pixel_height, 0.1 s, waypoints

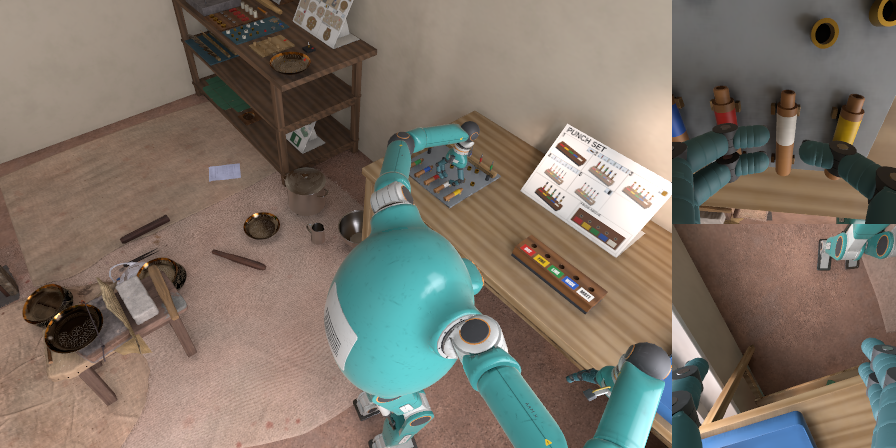R 596 1068 387, 0 100 0, -31 0 95, 126, tips 0 -75 146, 12 74 147, -12 74 147. L 443 1267 1349, -19 98 -8, 59 5 -81, 22, tips 0 20 129, 12 -19 130, -12 -19 130. Base. Camera 1306, 0 75 66, 100 0 0

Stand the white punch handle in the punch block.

R594405239 L445184017501499498501t500500500i500500500m500500500 B500500500
